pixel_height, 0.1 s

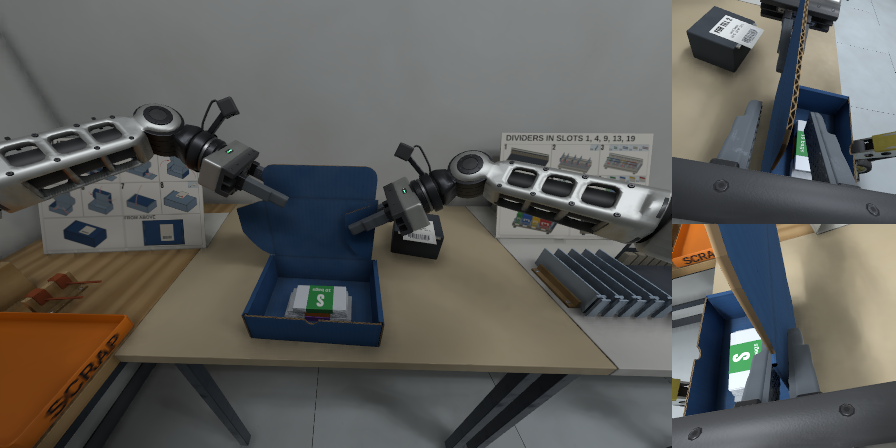R 39 241 359, -86 50 4, 5 0 100, 9. L -95 178 368, 86 50 -4, -6 1 -100, 38. Base. Camera 402, 0 55 83, 100 0 0

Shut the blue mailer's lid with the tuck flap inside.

R356224160500500500492 L261181244500500500518 B500500500
